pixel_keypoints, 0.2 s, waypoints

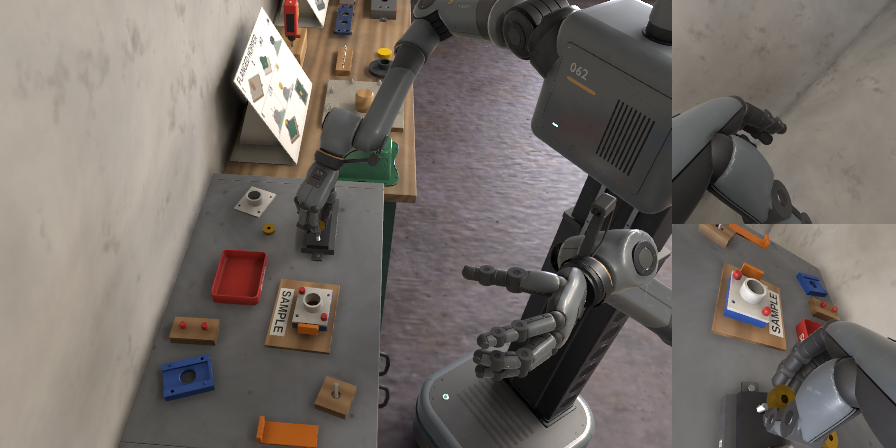R -38 0 1277, -2 70 72, -57 58 -58, 21, tips 17 27 123, 25 64 124, 6 66 124, -14 42 56. L 165 96 656, -100 1 7, 5 -61 79, 96, tips 17 13 122, 29 -106 123, 6 -107 125, -18 -107 121. Base. Camera 1890, 1 -70 -71

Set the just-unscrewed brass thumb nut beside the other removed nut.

R482437497485491494478502501t501518495i499491497m500490496r500500500 L749624500
